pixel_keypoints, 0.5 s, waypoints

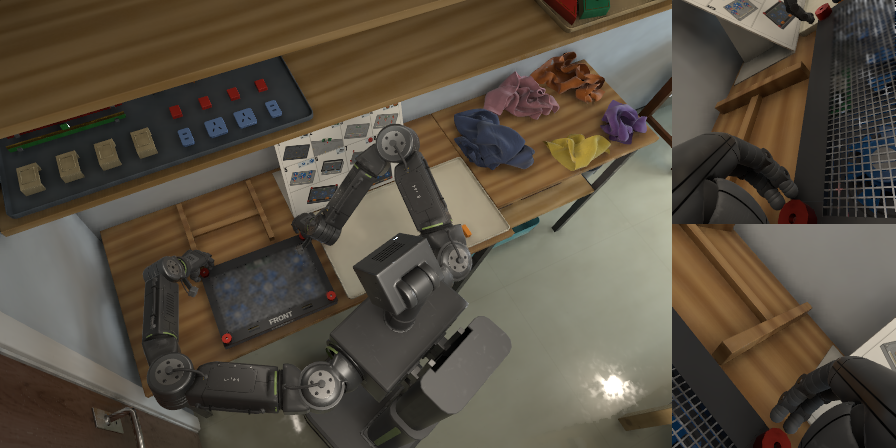R -100 35 1459, -3 47 88, -58 -73 37, 34, tips 13 16 105, 20 63 106, 5 63 106, -8 34 50, -18 34 45. L -384 140 1391, -5 48 87, -47 76 -45, 34, tips 12 -16 104, 20 -62 105, 6 -63 105, -9 -34 50, -19 -34 45. Base. Camera 1362, 4 -47 -88

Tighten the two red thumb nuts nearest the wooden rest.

R466486501477514510456516493t500499500i500500500m500500500r500499504l501498504 L359544500371584499365557501t500501500i500500500m500500500r500501503l501502504 B500500500
